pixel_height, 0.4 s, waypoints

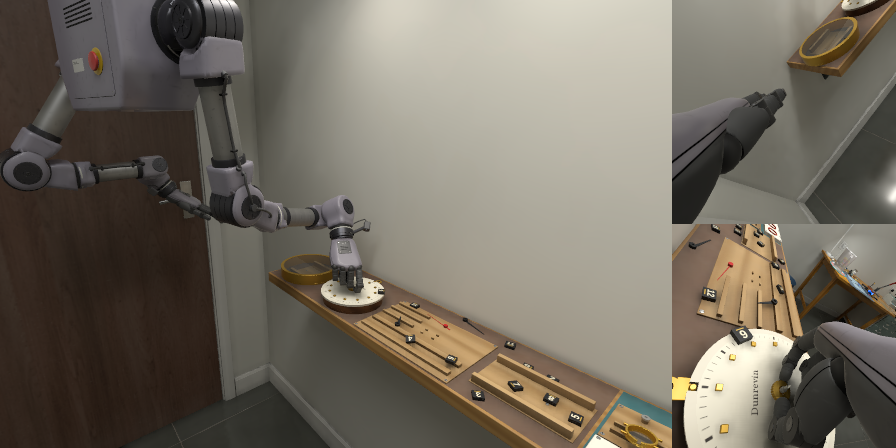R 42 442 900, 0 100 0, 19 0 -98, 10, tips 15 28 108, 22 61 109, 5 45 65, -12 42 57, -27 38 52. L -481 357 1184, 0 100 0, -95 1 -32, 29, tips 56 -104 75, 30 -143 96, 5 -153 102, -20 -145 97, -44 -123 85. Base. Camera 466, 0 28 96, 100 0 0

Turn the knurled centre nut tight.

R352290023500403500506t500497500i500505500m500500501r500500500l500500500 L191228108500500500499t500500500i500500500m500500500r500500500l500500500 B500500500
